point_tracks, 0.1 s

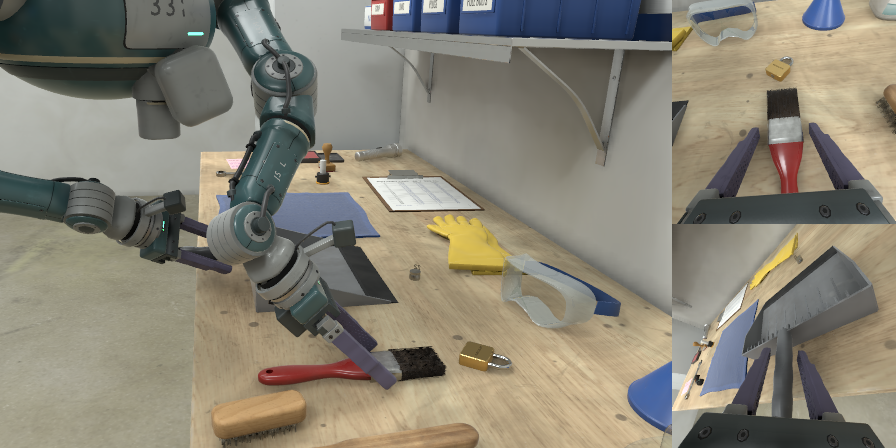R -180 47 947, 65 30 70, 4 90 -43, 39. L 47 163 715, 65 67 37, 20 32 -93, 72. Camera 399, 3 -95 -32
0: (158.5, 230.5, 0.863)
1: (223.5, 235.9, 0.959)
2: (221.9, 269.9, 0.934)
10: (308.0, 296.0, 0.671)
11: (384.7, 379.0, 0.673)
12: (364.7, 338.7, 0.758)

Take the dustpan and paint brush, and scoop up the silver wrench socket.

0: (160.2, 232.1, 0.865)
1: (224.5, 247.4, 0.954)
2: (223.9, 260.9, 0.944)
10: (308.2, 298.5, 0.672)
11: (380.0, 371.9, 0.692)
12: (368.7, 349.2, 0.740)
